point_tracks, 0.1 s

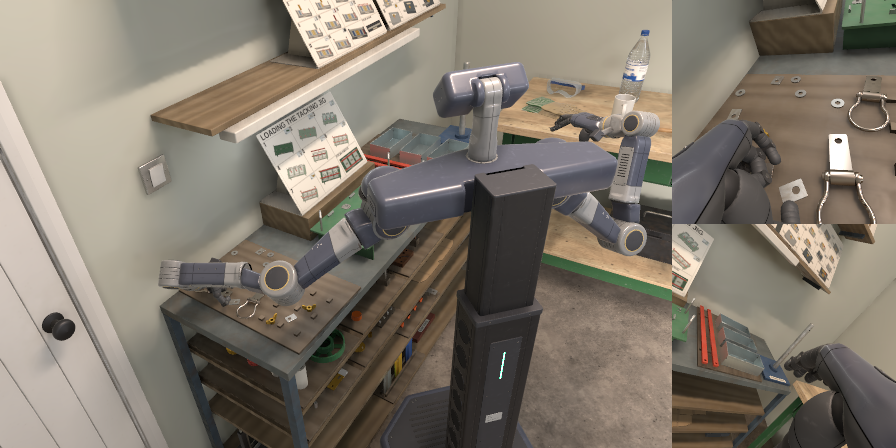R 696 -247 1540, -15 48 86, -43 -82 38, 96, tips 15 -12 123, 21 106 124, 4 106 125, -13 107 122, -28 104 102. L -305 208 1495, 48 72 50, 0 57 -82, 25, tips 16 -19 106, 17 -75 107, 6 -44 74, -10 -41 65, -22 -39 60. Base. Camera 1038, -7 -82 -57
0: (588.5, 114.8, 1.436)
1: (577.3, 156.0, 1.518)
2: (554.1, 126.9, 1.562)
3: (0.015, -0.012, 0.123)
4: (0.021, 0.106, 0.124)
5: (0.004, 0.106, 0.125)
6: (-0.013, 0.107, 0.122)
7: (-0.028, 0.104, 0.102)
10: (206.1, 266.2, 1.435)
11: (229.5, 299.3, 1.476)
12: (232.0, 288.9, 1.513)
13: (0.016, -0.019, 0.106)
14: (0.017, -0.075, 0.107)
15: (0.006, -0.044, 0.074)
16: (-0.010, -0.041, 0.065)
17: (-0.022, -0.039, 0.060)
base: (0.000, 0.000, 0.000)

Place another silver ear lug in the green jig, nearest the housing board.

0: (588.5, 114.9, 1.436)
1: (577.2, 156.0, 1.518)
2: (554.1, 126.9, 1.562)
10: (206.6, 266.8, 1.437)
11: (229.9, 300.0, 1.478)
12: (232.4, 289.5, 1.515)
14: (0.017, -0.075, 0.108)
15: (0.006, -0.043, 0.074)
16: (-0.010, -0.041, 0.066)
17: (-0.021, -0.039, 0.059)
